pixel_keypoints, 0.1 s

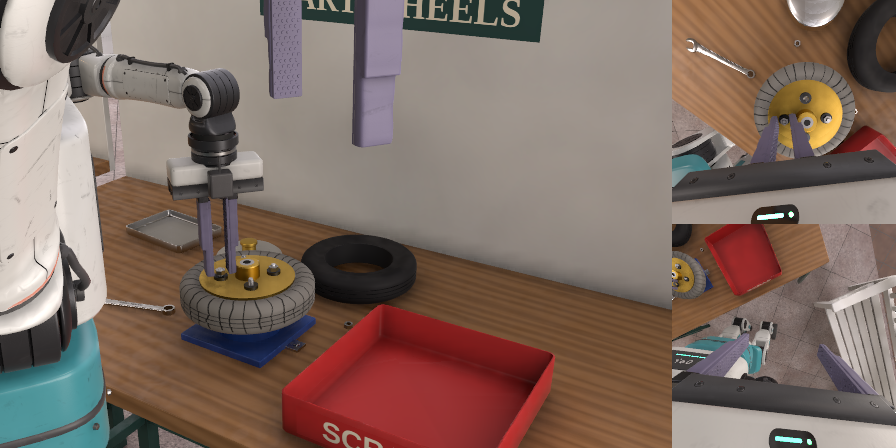R -8 -85 531, -1 92 39, 44 35 -82, 128. L -173 61 1137, -1 92 39, 94 -12 32, 21. Base. Camera 620, 1 -92 -39

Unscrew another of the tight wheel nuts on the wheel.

R488094500 L380445499399554499368560500 B500500500
